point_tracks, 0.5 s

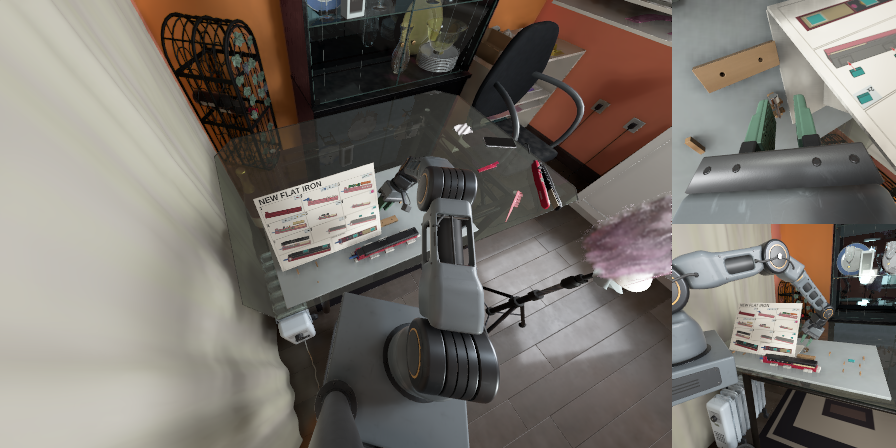R 185 -75 923, -43 62 66, -82 3 -57, 25. Base. Head 12 58. Camera 828, 0 -53 -85
0: (399.3, 182.5, 0.845)
1: (384.8, 204.4, 0.936)
2: (377.0, 204.2, 0.911)
base: (0.000, 0.000, 0.000)
head: (0.208, 1.013)

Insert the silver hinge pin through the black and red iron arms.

0: (398.6, 185.1, 0.859)
1: (384.1, 206.6, 0.949)
2: (376.9, 206.5, 0.925)
